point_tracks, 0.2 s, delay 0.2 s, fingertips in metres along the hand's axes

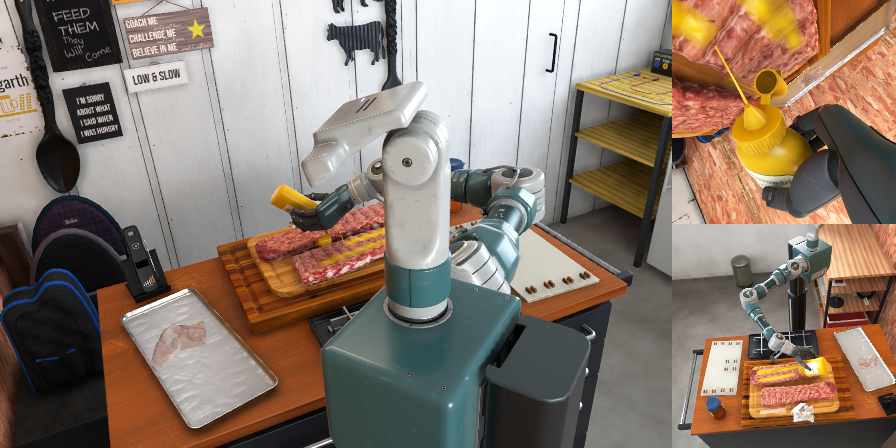R -79 -35 1392, -83 -14 54, -36 87 -33, 43, tips 15 16 124, 21 74 126, 3 74 125, -12 73 122, -27 69 109. Base. Camera 826, -8 -87 -48
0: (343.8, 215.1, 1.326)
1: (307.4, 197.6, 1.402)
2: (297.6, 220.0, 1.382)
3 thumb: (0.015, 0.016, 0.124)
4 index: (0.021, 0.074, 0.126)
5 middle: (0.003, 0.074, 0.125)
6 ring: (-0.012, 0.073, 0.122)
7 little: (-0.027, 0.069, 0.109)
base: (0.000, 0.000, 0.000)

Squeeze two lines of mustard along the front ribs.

0: (329.8, 220.0, 1.310)
1: (292.5, 204.6, 1.383)
2: (284.8, 222.1, 1.367)
3 thumb: (0.015, 0.042, 0.118)
4 index: (0.021, 0.058, 0.123)
5 middle: (0.004, 0.065, 0.123)
6 ring: (-0.011, 0.070, 0.121)
